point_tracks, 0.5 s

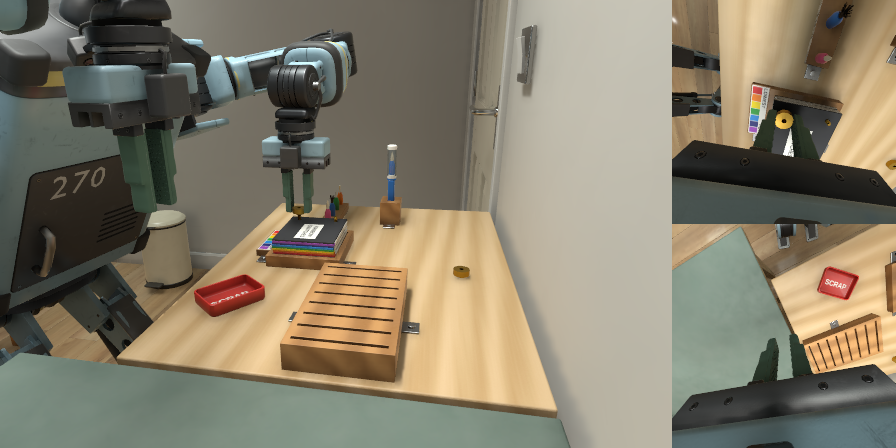R -177 -28 455, 2 94 34, 39 -32 86, 17. L -67 -34 849, 1 94 33, 98 6 -21, 22. Base. Camera 320, -2 -94 -33
0: (133.3, 64.8, 0.413)
1: (139.6, 200.0, 0.438)
2: (167.3, 189.7, 0.471)
10: (295.1, 138.1, 0.809)
11: (309.2, 204.8, 0.844)
12: (286.8, 203.7, 0.853)
base: (0.000, 0.000, 0.000)

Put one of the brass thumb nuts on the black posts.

10: (295.5, 143.0, 0.812)
11: (306.3, 209.1, 0.849)
12: (290.3, 208.2, 0.855)
